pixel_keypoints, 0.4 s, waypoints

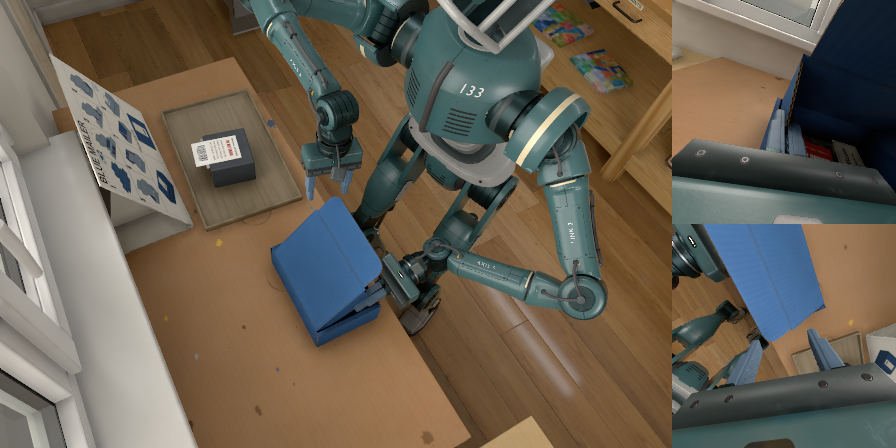R -18 -70 1112, -10 63 77, -94 19 -28, 64. L 48 170 1147, -85 50 -19, -53 -77 35, 2. Base. Camera 1156, 6 -53 -85

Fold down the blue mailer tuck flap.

R502446450516486464480511462 L567575501519614501523623503 B500500500
